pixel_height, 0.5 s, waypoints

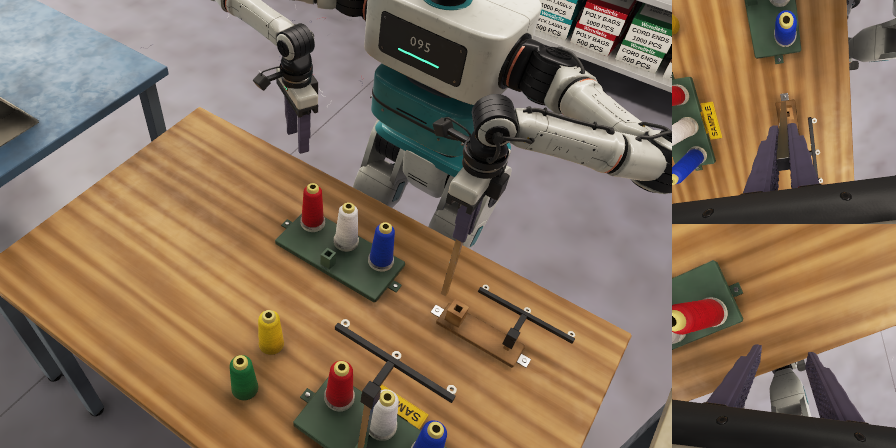R -59 985 1092, 0 100 0, -42 0 91, 60. L 257 858 715, 1 100 1, 58 -1 82, 12. Base. Camera 1144, 2 76 64, 100 -3 0

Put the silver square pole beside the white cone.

R297137158500500500500 L365184304499500500489 B500500500
